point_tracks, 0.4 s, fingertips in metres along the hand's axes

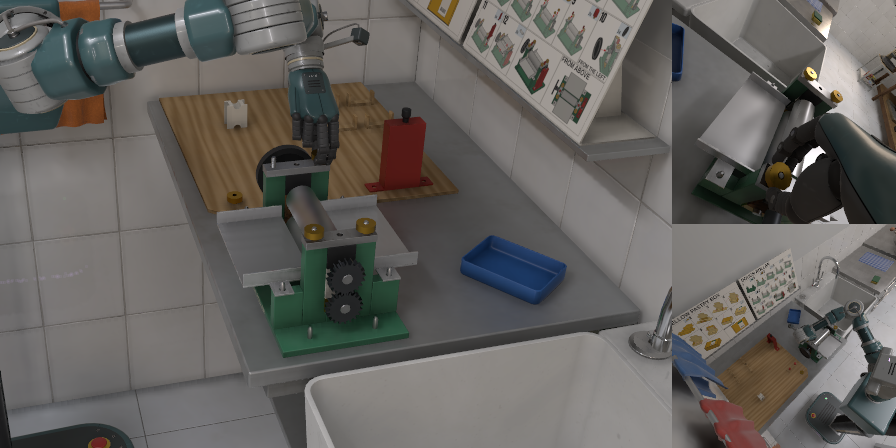R -26 -118 1589, -6 86 51, 28 50 -82, 22, tips 14 26 124, 23 63 125, 6 63 125, -10 40 65, -22 39 59. Base. Camera 1739, 6 -86 -51
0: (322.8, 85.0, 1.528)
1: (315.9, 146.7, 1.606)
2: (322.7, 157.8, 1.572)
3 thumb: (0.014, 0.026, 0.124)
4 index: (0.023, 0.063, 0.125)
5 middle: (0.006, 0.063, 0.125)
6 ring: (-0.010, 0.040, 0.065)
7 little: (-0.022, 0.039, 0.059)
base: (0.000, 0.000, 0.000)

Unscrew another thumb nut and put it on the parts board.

0: (323.4, 85.4, 1.526)
1: (314.5, 149.4, 1.596)
2: (324.5, 155.3, 1.580)
3 thumb: (0.017, 0.047, 0.118)
4 index: (0.022, 0.053, 0.121)
5 middle: (0.006, 0.053, 0.121)
6 ring: (-0.010, 0.040, 0.061)
7 little: (-0.020, 0.039, 0.055)
